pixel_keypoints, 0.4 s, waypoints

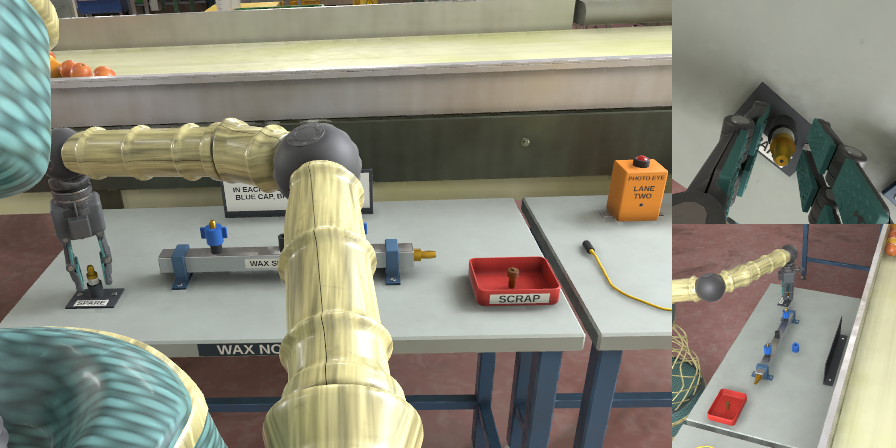R -446 90 1117, 3 89 45, 92 -20 34, 36. Camera 623, -5 -89 -46

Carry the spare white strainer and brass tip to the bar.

R243484500251574505263570494
